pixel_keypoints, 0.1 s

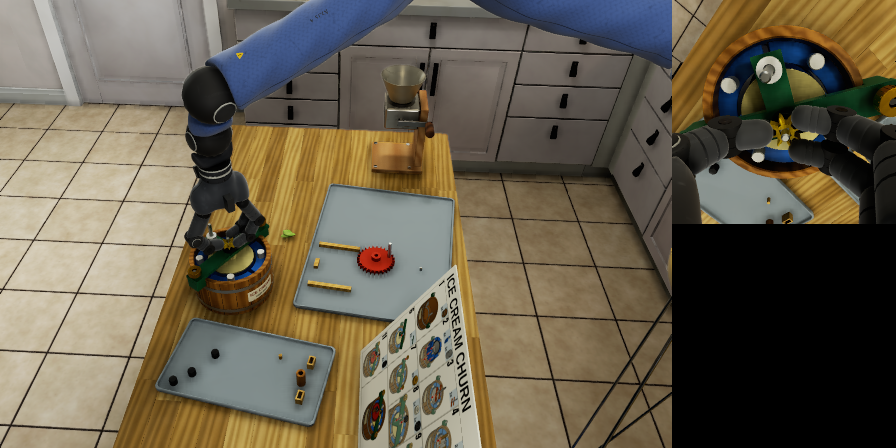R -217 40 1177, 0 74 68, 82 -38 42, 13, tips 0 -20 158, 15 15 160, -15 15 160. Base. Camera 947, 1 -74 -67

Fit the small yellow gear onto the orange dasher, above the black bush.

R384460500388531502396525497t500506497i500495498m500496498 B500500500
